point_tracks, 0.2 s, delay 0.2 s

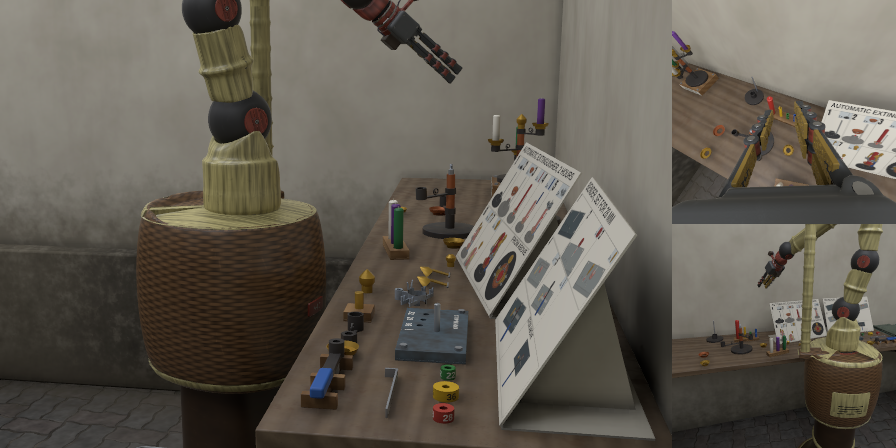R 253 -354 1931, 75 57 34, 26 21 -94, 35. Camera 499, -1 -98 -22
0: (407.5, 35.0, 1.890)
1: (440.4, 68.5, 1.957)
2: (449.7, 69.4, 1.905)

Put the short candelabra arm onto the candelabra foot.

0: (394.7, 31.1, 1.814)
1: (435.3, 67.2, 1.855)
2: (437.5, 68.0, 1.801)
